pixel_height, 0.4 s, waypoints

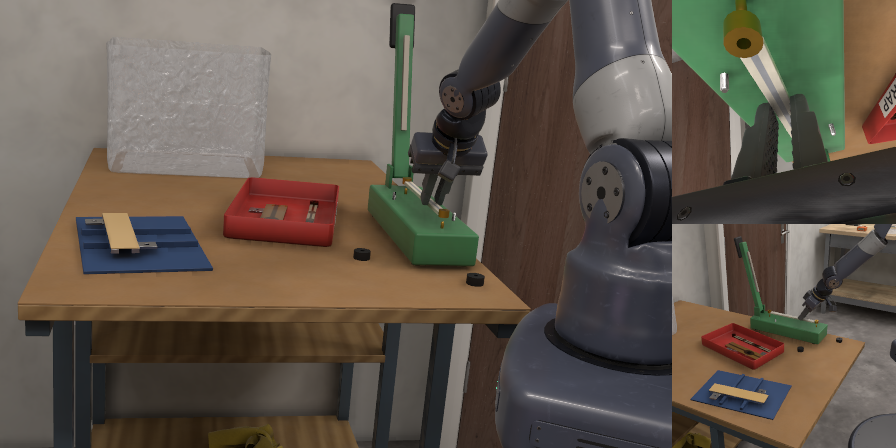R 185 309 1351, -9 84 53, -98 1 -17, 13. Base. Camera 402, 2 26 96, 100 -8 0

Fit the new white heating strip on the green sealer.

R431202083501500500487 B500500500
